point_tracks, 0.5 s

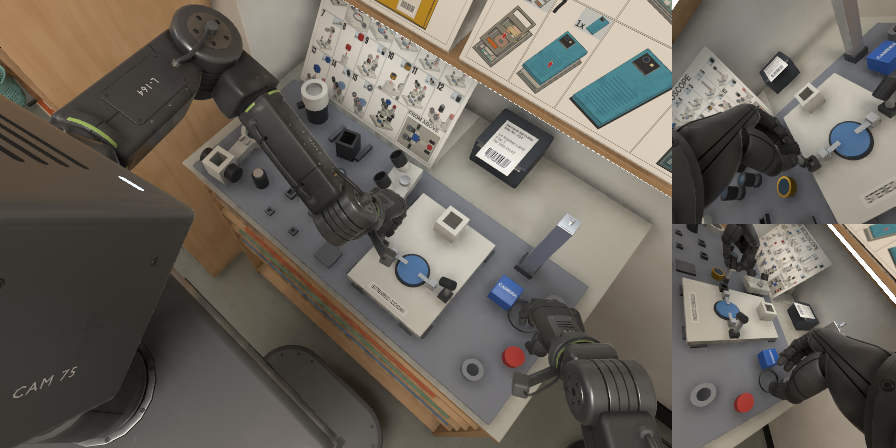R 291 165 695, 5 42 91, 4 -91 41, 23, tips 12 22 104, 18 58 105, 3 58 105, -10 58 102, -23 60 92. L 92 7 827, 3 44 90, -67 67 -31, 12, tips 13 -26 104, 19 -51 106, 5 -50 105, -8 -35 47, -18 -35 43. Base. Camera 883, -5 -42 -91
0: (559.1, 313.1, 0.586)
1: (529.5, 346.8, 0.686)
2: (525.7, 317.8, 0.704)
3: (0.012, 0.022, 0.104)
4: (0.018, 0.058, 0.105)
5: (0.003, 0.058, 0.105)
6: (-0.010, 0.058, 0.102)
7: (-0.023, 0.060, 0.092)
10: (391.5, 193.8, 0.720)
11: (380.5, 233.0, 0.823)
12: (392.0, 221.0, 0.832)
13: (0.013, -0.026, 0.104)
14: (0.019, -0.051, 0.106)
15: (0.005, -0.050, 0.105)
16: (-0.008, -0.035, 0.047)
17: (-0.018, -0.035, 0.043)
base: (0.000, 0.000, 0.000)

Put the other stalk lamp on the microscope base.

0: (558.9, 312.9, 0.586)
1: (529.4, 346.7, 0.686)
2: (525.5, 317.5, 0.704)
3: (0.012, 0.021, 0.104)
10: (391.6, 194.9, 0.722)
11: (383.0, 231.6, 0.827)
12: (390.1, 224.1, 0.833)
13: (0.013, -0.040, 0.100)
14: (0.018, -0.043, 0.103)
15: (0.005, -0.043, 0.102)
16: (-0.009, -0.036, 0.047)
17: (-0.018, -0.034, 0.044)
